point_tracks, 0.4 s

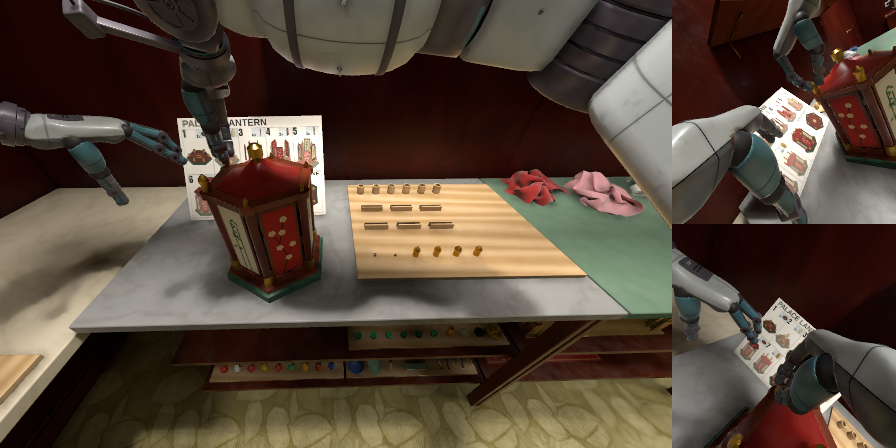R -225 -146 443, -3 77 64, -37 -60 71, 4, tips 22 46 153, 34 70 154, 9 71 154. L -409 -104 493, 24 57 79, -65 70 -31, 119, tips 22 14 152, 30 -130 154, 6 -130 154. Base. Head -1 39. Camera 433, 0 -78 -63
0: (199.4, 77.2, 0.366)
1: (221.1, 151.5, 0.434)
2: (221.0, 147.0, 0.451)
3: (0.022, 0.046, 0.153)
4: (0.034, 0.070, 0.154)
5: (0.009, 0.071, 0.154)
10: (89.2, 126.2, 0.398)
11: (119.5, 196.6, 0.471)
12: (176.6, 156.6, 0.514)
13: (0.022, 0.014, 0.152)
14: (0.030, -0.130, 0.154)
15: (0.006, -0.130, 0.154)
base: (0.000, 0.000, 0.000)
head: (-0.024, 0.676)

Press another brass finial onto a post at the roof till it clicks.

0: (202.9, 88.1, 0.376)
1: (223.5, 158.7, 0.445)
2: (223.4, 154.8, 0.459)
3: (0.024, 0.067, 0.145)
4: (0.031, 0.059, 0.150)
5: (0.008, 0.061, 0.150)
10: (89.4, 126.0, 0.398)
11: (119.5, 196.5, 0.471)
12: (176.7, 156.5, 0.514)
